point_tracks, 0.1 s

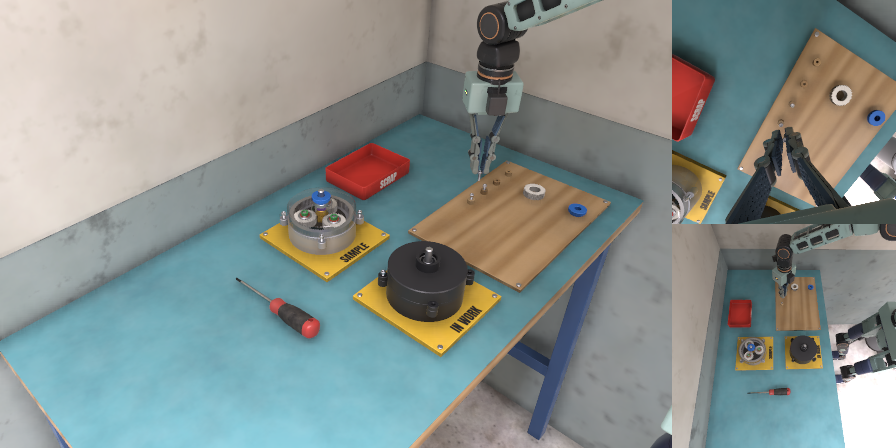R 290 -123 1183, 1 80 60, 100 -1 1, 7. Base. Camera 1583, -1 -80 -60
0: (488.4, 106.7, 1.111)
1: (472.7, 161.7, 1.183)
2: (486.3, 161.5, 1.183)
base: (0.000, 0.000, 0.000)

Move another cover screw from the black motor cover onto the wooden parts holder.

0: (498.2, 103.6, 1.151)
1: (484.1, 156.7, 1.224)
2: (493.7, 156.6, 1.224)
